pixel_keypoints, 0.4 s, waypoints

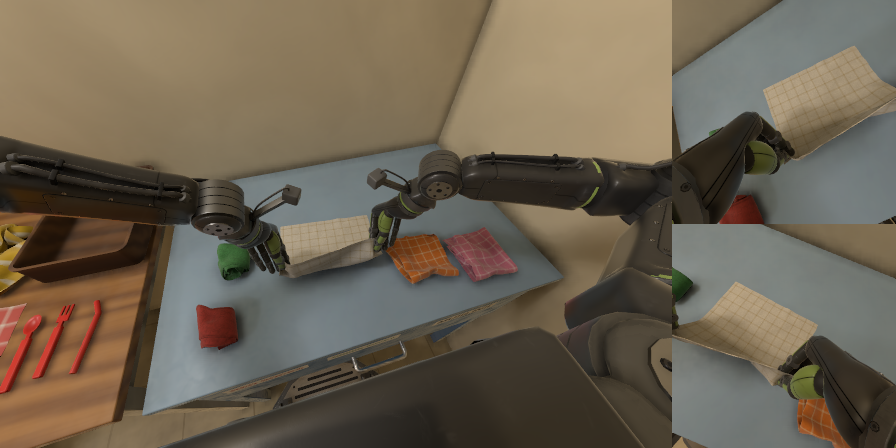R 91 52 545, -21 91 36, -24 -41 88, 0, tips 12 46 123, 22 49 125, 2 50 126, -13 47 121, -28 49 110. L -117 91 515, 30 83 47, 23 41 -88, 0, tips 11 -50 122, 22 -49 125, 2 -52 128, -13 -47 122, -27 -49 109. Base. Head -15 52. Camera 1371, 0 -61 -79

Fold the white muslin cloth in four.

R551443512538519510535513510t510539475i496475487m504486492r500501500 L422469529445542522445535522t510466477i496526486m504518489r500500500l500500500 B500500500 E500500
